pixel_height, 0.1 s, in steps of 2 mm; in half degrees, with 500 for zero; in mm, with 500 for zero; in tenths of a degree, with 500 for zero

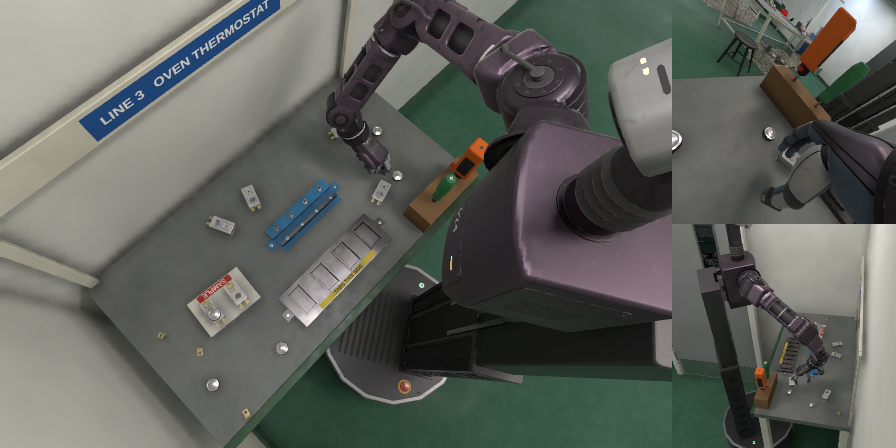R 151 951 484, 0 100 0, 87 0 -49, 48, tips 13 9 105, 20 70 105, 5 70 105, -9 34 56, -18 33 50. Base. Camera 1824, 6 95 32, 100 -6 0

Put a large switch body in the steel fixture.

R379177439500499500501t500500500m500500500r500500500l500500500
